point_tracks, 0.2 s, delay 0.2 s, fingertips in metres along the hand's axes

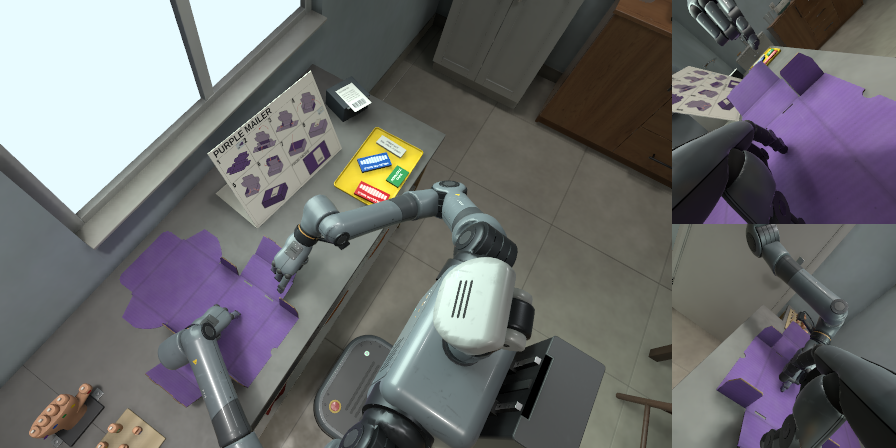R -126 140 1143, -20 48 85, -62 61 -49, 42, tips 17 8 124, 27 90 125, 6 44 75, -13 40 67. L -317 290 1191, -13 36 92, -54 75 -37, 64, tips 17 10 122, 28 -98 125, 6 -44 75, -13 -40 67. Camera 1232, 6 -44 -90
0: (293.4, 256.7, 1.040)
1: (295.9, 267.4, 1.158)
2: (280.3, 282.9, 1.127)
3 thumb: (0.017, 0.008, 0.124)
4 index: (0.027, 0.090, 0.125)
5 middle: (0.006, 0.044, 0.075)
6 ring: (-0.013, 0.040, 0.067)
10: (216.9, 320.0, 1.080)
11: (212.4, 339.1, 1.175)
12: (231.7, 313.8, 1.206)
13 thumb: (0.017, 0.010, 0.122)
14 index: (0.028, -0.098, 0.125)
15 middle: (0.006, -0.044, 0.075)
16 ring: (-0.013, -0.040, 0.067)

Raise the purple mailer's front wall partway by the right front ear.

0: (293.3, 268.4, 1.041)
1: (293.3, 281.5, 1.153)
2: (280.8, 291.8, 1.130)
3 thumb: (0.017, 0.017, 0.124)
4 index: (0.026, 0.072, 0.125)
5 middle: (0.006, 0.044, 0.074)
10: (218.3, 321.9, 1.095)
11: (215.3, 338.7, 1.192)
12: (231.0, 318.2, 1.218)
13 thumb: (0.019, 0.007, 0.122)
14 index: (0.027, -0.089, 0.127)
